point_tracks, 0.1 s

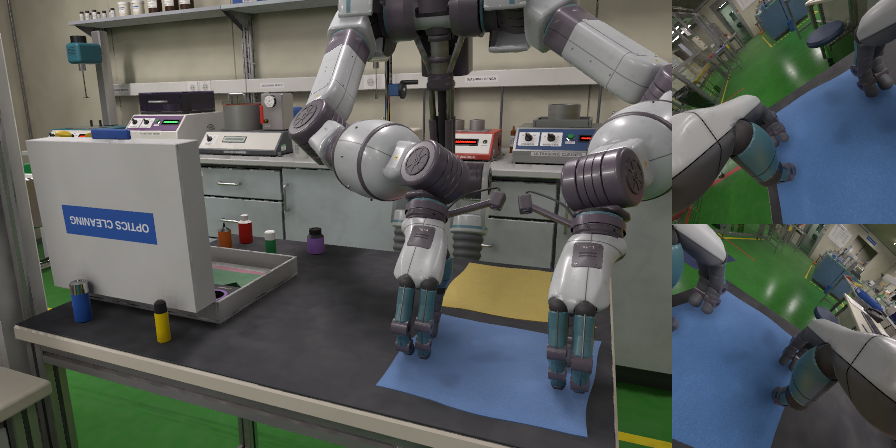R 130 163 791, 2 97 24, -43 23 -88, 42, tips 21 27 153, 30 90 155, 6 89 154. L 299 181 699, 2 97 24, 43 -22 88, 42, tips 21 -27 153, 30 -89 154, 6 -89 154. Base. Camera 377, -3 -97 -25
0: (425.3, 255.8, 0.763)
1: (429.6, 325.9, 0.818)
2: (417.6, 343.2, 0.764)
3: (0.021, 0.027, 0.153)
4: (0.030, 0.090, 0.155)
5: (0.006, 0.089, 0.154)
10: (574.3, 275.5, 0.670)
11: (567.8, 353.1, 0.726)
12: (565.2, 374.8, 0.672)
13: (0.021, -0.027, 0.153)
14: (0.030, -0.089, 0.154)
15: (0.006, -0.089, 0.154)
base: (0.000, 0.000, 0.000)

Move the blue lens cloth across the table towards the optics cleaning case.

0: (425.4, 258.5, 0.763)
1: (429.4, 328.6, 0.818)
2: (417.5, 345.7, 0.765)
4: (0.030, 0.088, 0.154)
10: (574.2, 280.0, 0.672)
11: (567.4, 358.8, 0.723)
12: (565.2, 377.6, 0.676)
13: (0.022, -0.033, 0.152)
14: (0.030, -0.085, 0.154)
15: (0.006, -0.087, 0.154)
